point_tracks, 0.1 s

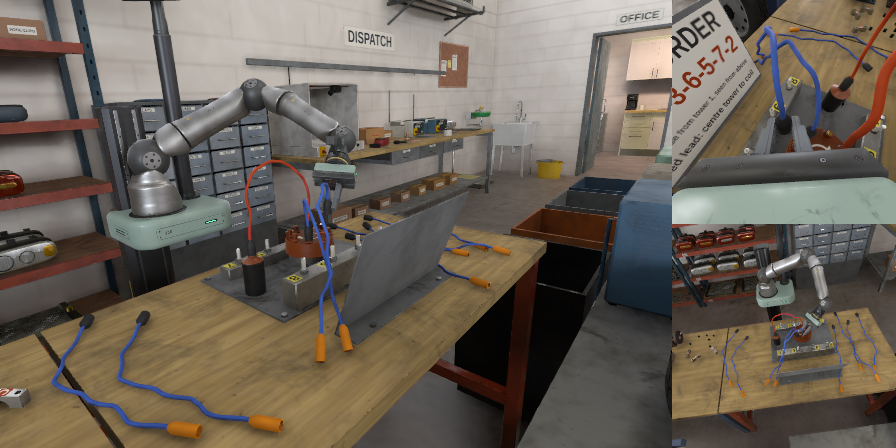R -20 -48 1014, -18 86 -48, -98 -10 19, 21. Base. Camera 444, -5 -96 -29
0: (335.5, 167.8, 1.072)
1: (334.9, 205.1, 1.010)
2: (319.5, 203.7, 1.018)
base: (0.000, 0.000, 0.000)

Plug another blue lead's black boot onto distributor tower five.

0: (330.1, 180.5, 1.107)
1: (326.5, 215.4, 1.040)
2: (319.1, 215.1, 1.044)
